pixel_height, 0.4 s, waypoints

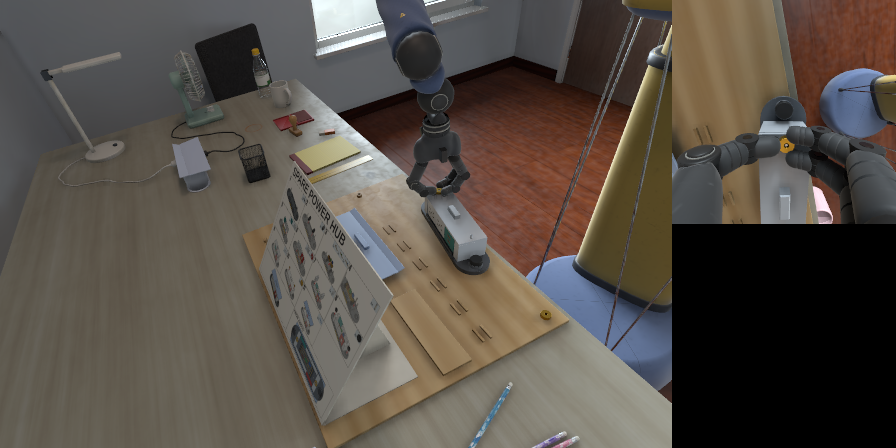R 181 627 815, 6 100 1, 98 -6 16, 6, tips 0 -16 158, 15 12 159, -15 13 160. Camera 707, -9 65 76, 99 13 0

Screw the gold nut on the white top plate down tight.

R437191080500595500494t500503498i500498499m500496498
